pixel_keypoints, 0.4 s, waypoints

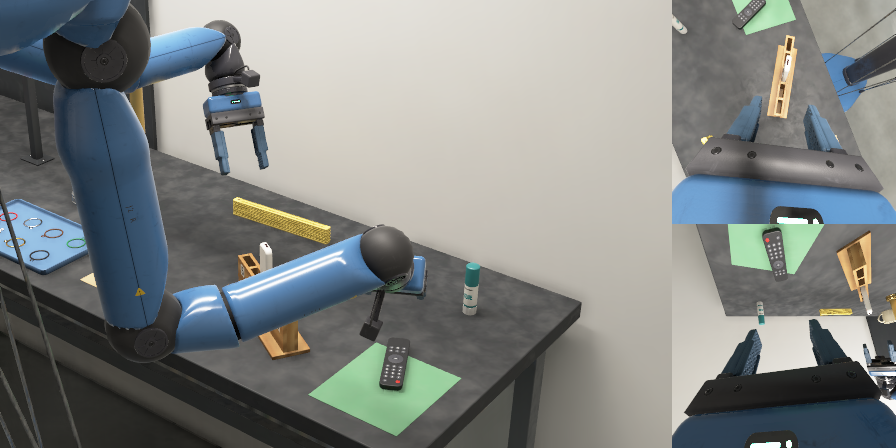R 88 94 1674, 11 24 97, -99 -9 13, 68. L -161 -104 1962, 20 98 -7, -92 16 -35, 60. Camera 1073, 2 -88 -47

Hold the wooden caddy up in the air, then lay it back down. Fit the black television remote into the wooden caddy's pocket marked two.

R550655529 L396386522
